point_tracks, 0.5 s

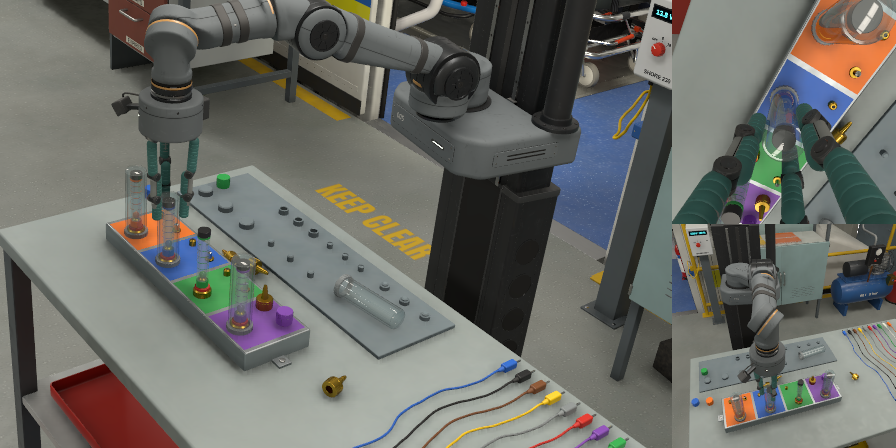R -276 -29 1705, -10 86 49, -36 -49 79, 35. Base. Camera 990, 9 -86 -50
0: (169.3, 139.7, 1.646)
1: (171.6, 213.6, 1.683)
2: (163.9, 197.5, 1.727)
base: (0.000, 0.000, 0.000)

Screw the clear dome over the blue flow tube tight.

0: (169.8, 139.6, 1.646)
1: (172.6, 216.0, 1.676)
2: (164.5, 195.7, 1.733)
